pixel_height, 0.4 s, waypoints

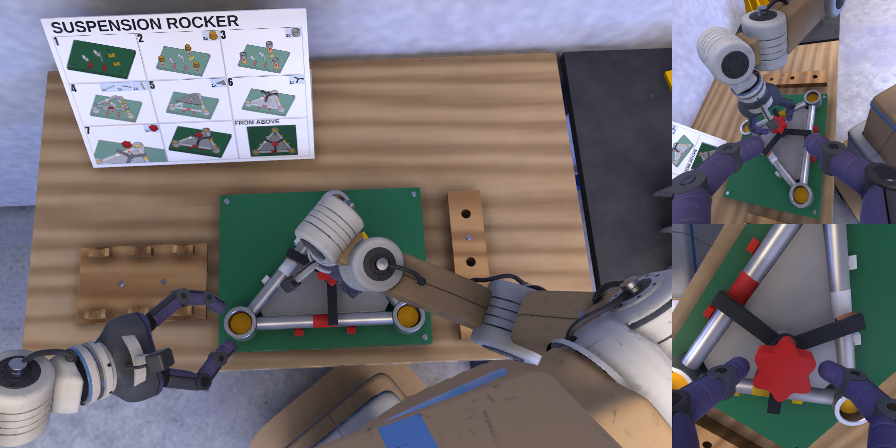R -8 1027 227, 0 100 0, -63 0 78, 55, tips 0 -36 146, 0 36 146. L -138 776 99, 69 63 36, 25 26 -93, 32, tips 0 25 146, 0 -24 147. Base. Camera 1159, 0 96 28, 100 0 0

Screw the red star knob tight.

R330268131500399500501t500500500i500501500 L219327383500500500501t500500500i500499500 B500500500
